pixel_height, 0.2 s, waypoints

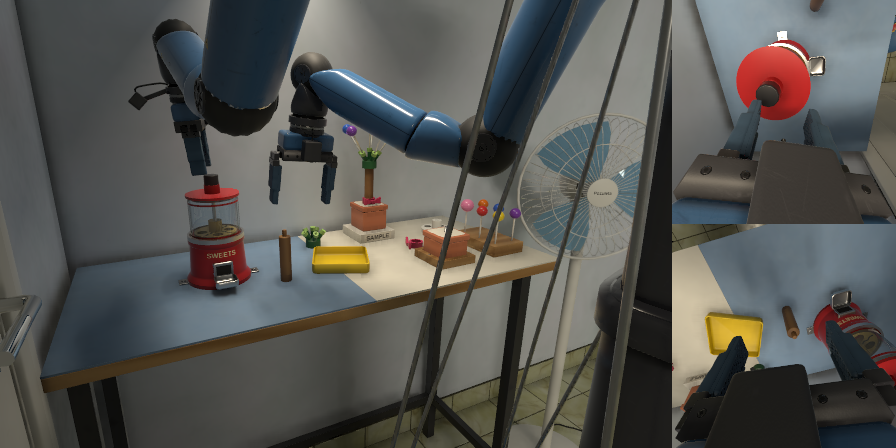R -70 177 792, -12 99 5, -92 -9 -38, 94. L -269 120 830, 6 99 13, 15 12 -98, 52. Camera 373, 0 28 96, 100 1 0

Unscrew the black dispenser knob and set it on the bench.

R300196196 L205160259495543506500
